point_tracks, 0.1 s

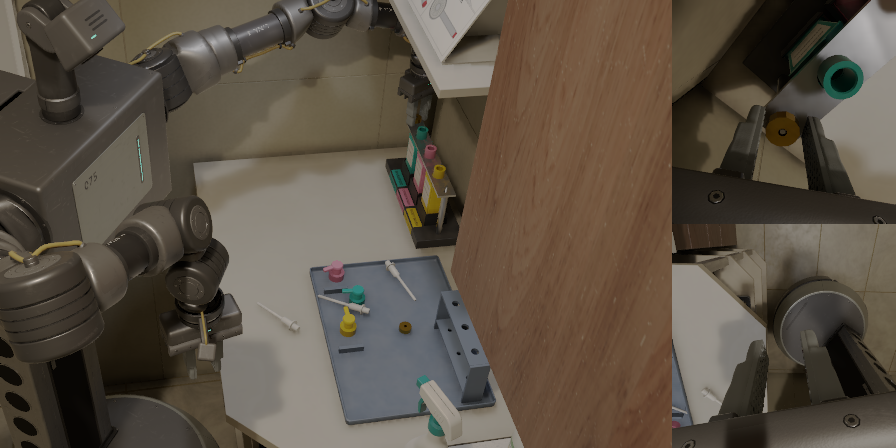R -202 216 1313, -6 74 67, -90 25 -36, 28. L 192 -252 2031, -6 74 67, -75 41 -52, 32. Base. Camera 1327, 6 -74 -67
0: (199.5, 312.0, 1.233)
1: (217.6, 360.0, 1.322)
2: (187.9, 369.7, 1.305)
10: (422.9, 72.7, 1.950)
11: (408.5, 120.1, 2.017)
12: (423.9, 112.6, 2.044)
base: (0.000, 0.000, 0.000)

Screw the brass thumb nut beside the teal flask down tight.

0: (199.3, 311.9, 1.233)
1: (217.5, 360.0, 1.322)
2: (187.8, 369.7, 1.305)
10: (423.0, 72.4, 1.950)
11: (412.3, 121.6, 2.013)
12: (420.3, 110.7, 2.048)
